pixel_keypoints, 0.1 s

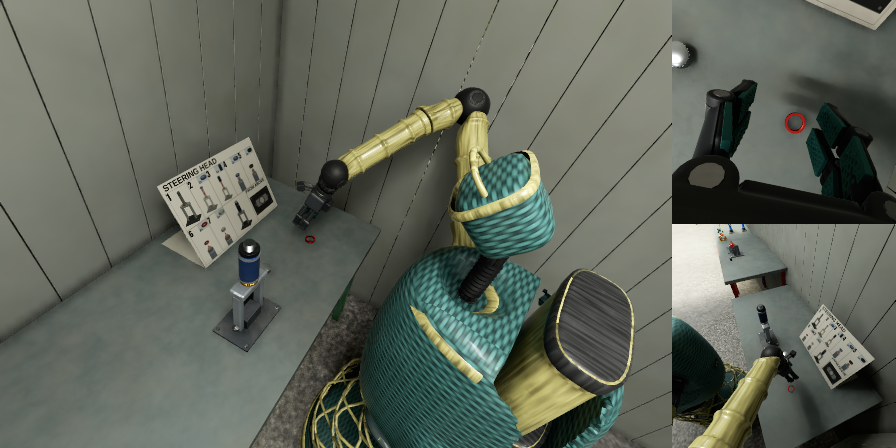R -108 -23 1142, -46 55 70, 41 -56 72, 65. Camera 887, 18 -74 -65

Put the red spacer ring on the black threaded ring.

R485466542464502543477485540
